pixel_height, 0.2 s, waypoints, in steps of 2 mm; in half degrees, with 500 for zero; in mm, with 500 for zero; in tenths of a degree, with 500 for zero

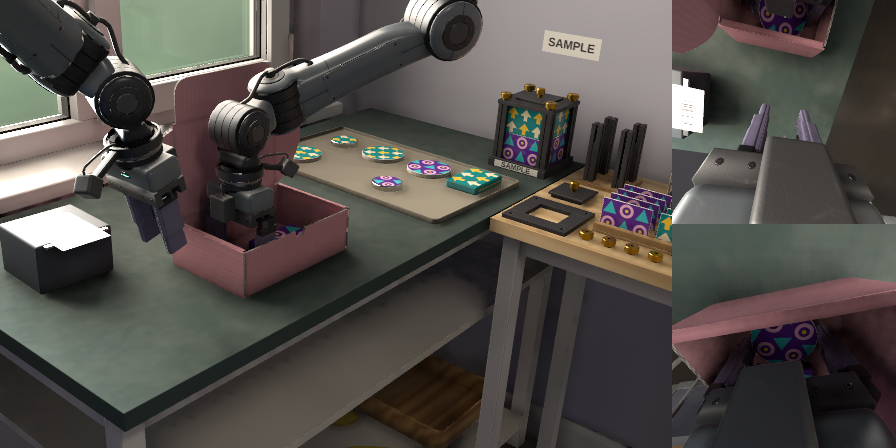R -122 564 1137, 0 100 0, -77 0 64, 89. L -208 460 989, 16 97 20, 77 0 -63, 40. Base. Camera 1330, 2 40 92, 100 -4 0

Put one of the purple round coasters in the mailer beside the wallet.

R240258383500500500505 L161234435 B500500500
